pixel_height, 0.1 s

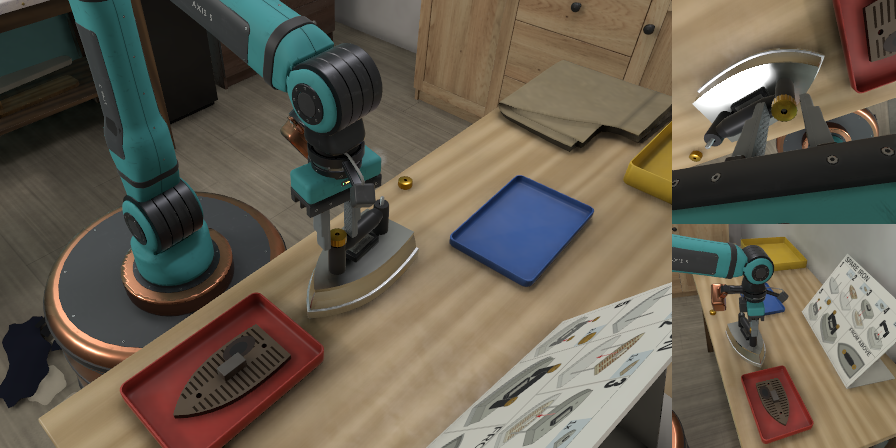R -3 548 579, 0 100 0, -83 0 -56, 35. Camera 668, -1 68 74, 100 1 0

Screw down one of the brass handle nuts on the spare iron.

R336232121500500500478
